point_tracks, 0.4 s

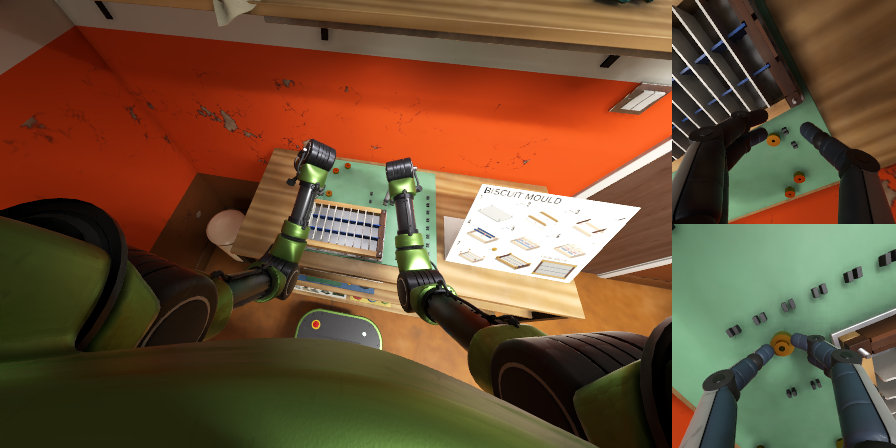R 227 -106 900, 0 47 88, -50 76 -41, 27, tips 0 -20 149, 12 16 149, -12 33 147. L -95 -129 837, 0 46 89, -69 -64 33, 35, tips 0 26 145, 12 -26 147, -12 -25 147. Base. Camera 1614, 0 -46 -89
0: (399.0, 177.2, 0.795)
1: (393.7, 192.6, 0.910)
2: (389.0, 201.0, 0.891)
3: (0.000, -0.020, 0.149)
4: (0.012, 0.016, 0.149)
5: (-0.012, 0.033, 0.147)
10: (305.8, 166.7, 0.730)
11: (304.8, 184.2, 0.846)
12: (314.4, 192.9, 0.828)
13: (0.000, 0.026, 0.145)
14: (0.012, -0.026, 0.147)
15: (-0.012, -0.025, 0.147)
base: (0.000, 0.000, 0.000)

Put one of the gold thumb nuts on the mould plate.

0: (400.8, 175.8, 0.789)
1: (393.3, 193.0, 0.902)
2: (390.0, 198.6, 0.887)
3: (0.000, -0.006, 0.145)
4: (0.011, -0.004, 0.141)
10: (304.3, 165.7, 0.729)
11: (304.5, 183.7, 0.845)
12: (313.8, 192.4, 0.825)
13: (0.000, 0.027, 0.145)
15: (-0.012, -0.025, 0.146)
